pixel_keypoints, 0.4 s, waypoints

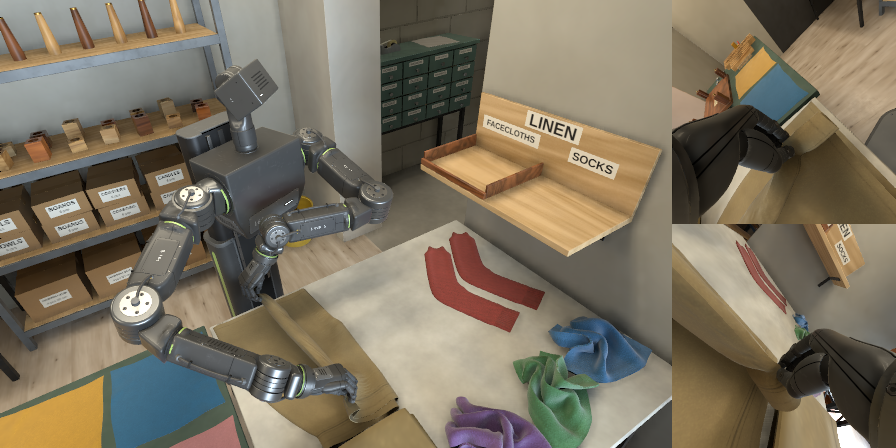R 16 376 892, 40 77 50, 82 -54 19, 0, tips 14 44 99, 17 52 105, 4 50 105, -10 46 102, -23 47 92. L -213 187 1097, 17 77 62, 86 -42 29, 0, tips 15 -41 101, 19 -52 106, 4 -47 104, -11 -43 102, -23 -44 92. Base. Camera 907, -8 -81 -58

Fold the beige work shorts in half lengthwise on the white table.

R485702500t504523484i499476489m500491495r500500500l500501500 L409553500t503471480i497527487m500509496r500500500 B500500500
